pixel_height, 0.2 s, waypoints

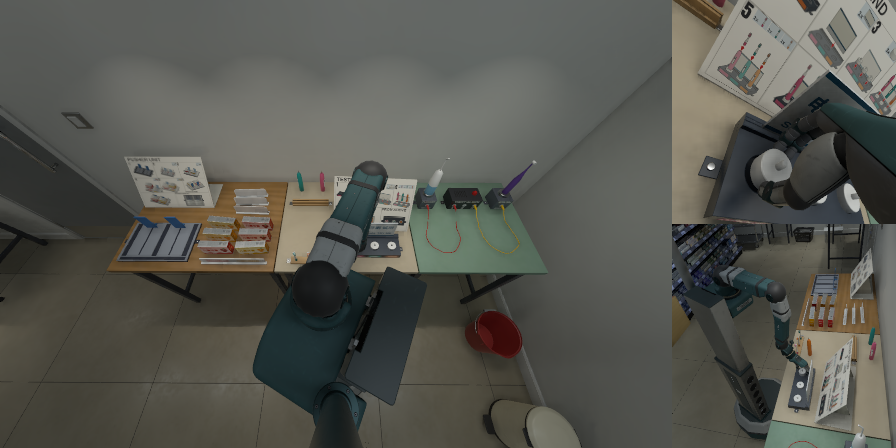R 116 1031 541, 1 100 0, 37 0 93, 38, tips 16 19 124, 24 72 126, 7 72 125. Base. Head -64 57. Camera 1098, 0 84 54, 100 0 0

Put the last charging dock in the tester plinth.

R357243065500502502485t501513498i499493499m500493498
